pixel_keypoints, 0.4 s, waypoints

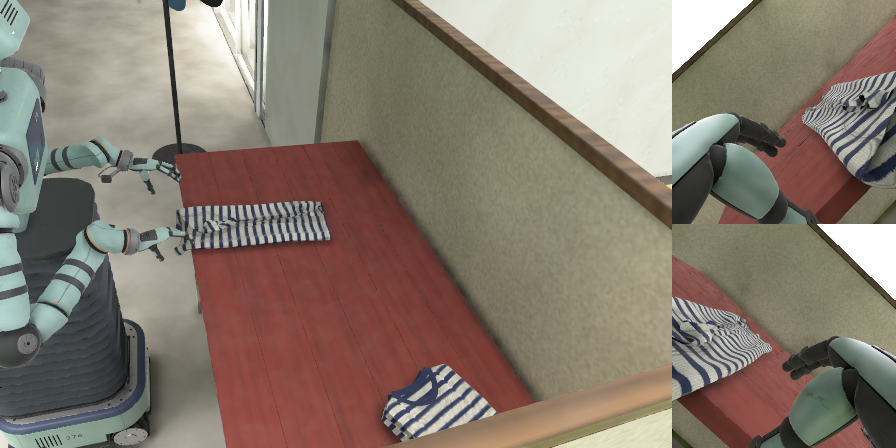R -422 65 1330, 34 50 80, 84 -53 -2, 80, tips 13 -7 104, 17 85 105, 4 86 105. L -518 -118 1531, 42 69 59, -90 42 14, 79, tips 12 6 104, 18 -85 105, 3 -85 105. Base. Camera 1818, 11 -76 -64

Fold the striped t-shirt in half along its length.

R296542524328565532346531509t500500500i500500500m500500500 L295423536322473525339437509t500500500i500500500m500499500 B500500500
